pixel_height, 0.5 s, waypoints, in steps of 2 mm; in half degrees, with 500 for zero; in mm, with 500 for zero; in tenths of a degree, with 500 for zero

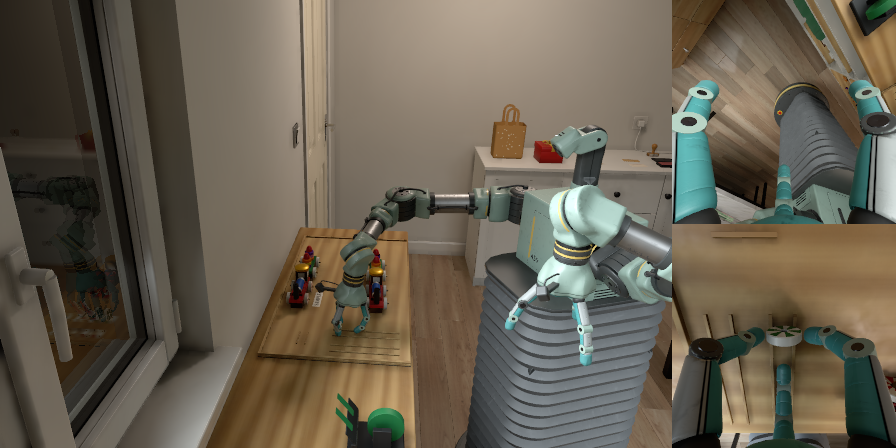R 24 885 1329, -13 99 1, 58 7 81, 50, tips 0 -33 147, 29 17 147, -29 16 147. L 406 566 835, 0 100 0, -96 0 29, 142, tips 0 82 147, 71 -41 147, -71 -41 147. Base. Camera 1697, 0 39 92, 100 0 0

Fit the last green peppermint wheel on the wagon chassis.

R344325406500500500471t500514496i485491495m516492495 L556330565500501500500 B500500500
